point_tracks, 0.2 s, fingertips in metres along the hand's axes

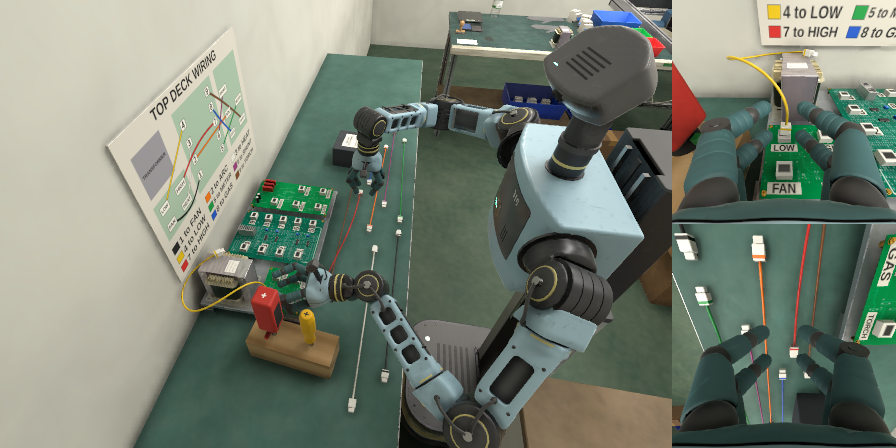R 88 -112 1121, 0 68 73, -98 -14 12, 29, tips 19 -23 131, 19 23 131, -19 22 131, -19 -23 131. L -134 145 847, -95 5 31, 18 -71 67, 26, tips 19 21 131, 19 -21 131, -19 -21 131, -19 21 131. Base. Camera 822, 0 -68 -73
0: (366.7, 153.6, 1.034)
1: (372.1, 187.0, 1.118)
2: (356.1, 185.0, 1.124)
3 thumb: (0.019, -0.023, 0.131)
4 index: (0.019, 0.023, 0.131)
5 middle: (-0.019, 0.022, 0.131)
6 ring: (-0.019, -0.023, 0.131)
10: (325.9, 286.5, 0.810)
11: (279.5, 278.1, 0.863)
12: (273.7, 294.8, 0.832)
13 thumb: (0.019, 0.021, 0.131)
14 index: (0.019, -0.021, 0.131)
15 middle: (-0.019, -0.021, 0.131)
16 ring: (-0.019, 0.021, 0.131)
base: (0.000, 0.000, 0.000)

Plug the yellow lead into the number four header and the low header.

0: (366.6, 153.6, 1.034)
1: (372.0, 187.1, 1.118)
2: (356.1, 185.1, 1.124)
3 thumb: (0.019, -0.022, 0.131)
4 index: (0.019, 0.022, 0.131)
10: (318.8, 287.5, 0.822)
11: (273.5, 279.2, 0.875)
12: (267.6, 295.6, 0.844)
16 ring: (-0.019, 0.020, 0.131)
